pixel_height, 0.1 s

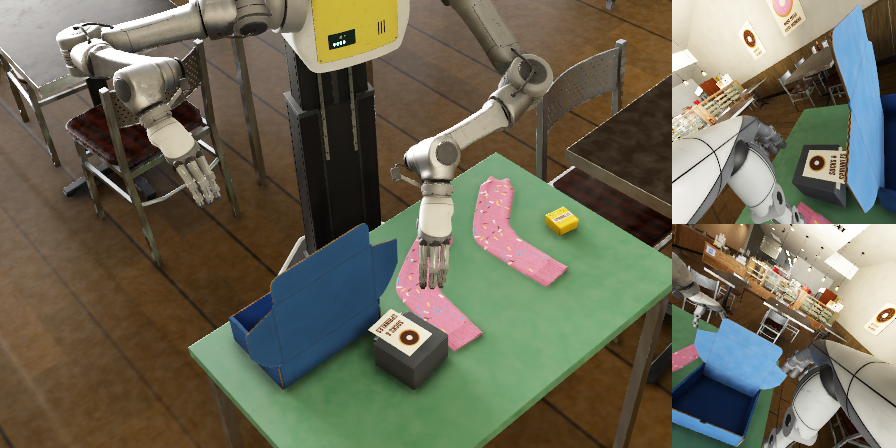R -358 1130 1331, 17 98 -10, 52 -17 -83, 92, tips 10 -3 134, 25 105 136, 6 105 135, -11 106 131. L 86 1330 1263, -7 98 -16, 3 17 99, 91, tips 10 3 134, 25 -104 135, 6 -105 135, -11 -106 131. Base. Camera 1536, -5 69 73, 100 8 0

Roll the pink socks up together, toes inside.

R219202366489488485483t502510500i500491499m500489500r500489500 L422269193498498501483t502490500i500510500m500511500r500511500 B500500500
